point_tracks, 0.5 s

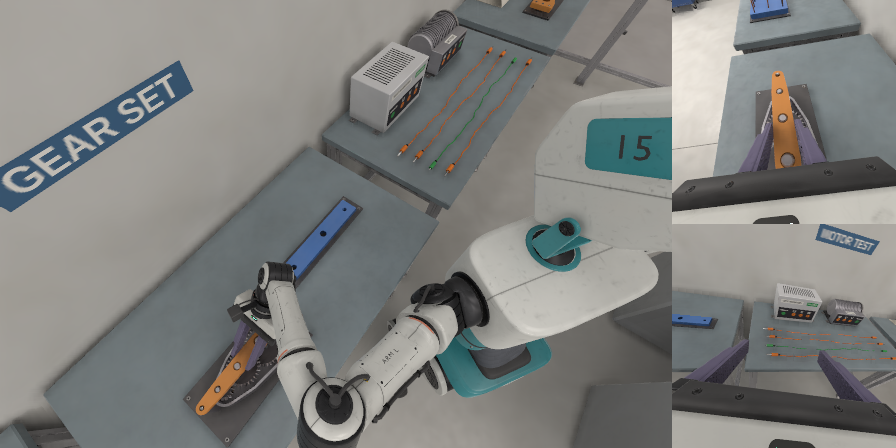R 590 -240 775, -53 -30 79, 73 -63 26, 128. L -227 327 744, -39 83 40, -80 -52 31, 39. Base. Camera 922, -1 -50 -87
0: (626.3, 131.9, 0.680)
1: (549.6, 145.5, 0.756)
2: (580.8, 113.6, 0.794)
10: (256.7, 321.8, 0.696)
11: (234.4, 348.1, 0.753)
12: (251.4, 364.0, 0.735)
base: (0.000, 0.000, 0.000)

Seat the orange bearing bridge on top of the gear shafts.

0: (626.2, 131.9, 0.679)
1: (549.5, 145.4, 0.756)
2: (580.7, 113.6, 0.794)
10: (257.1, 322.0, 0.698)
11: (231.2, 344.8, 0.759)
12: (255.6, 367.6, 0.733)
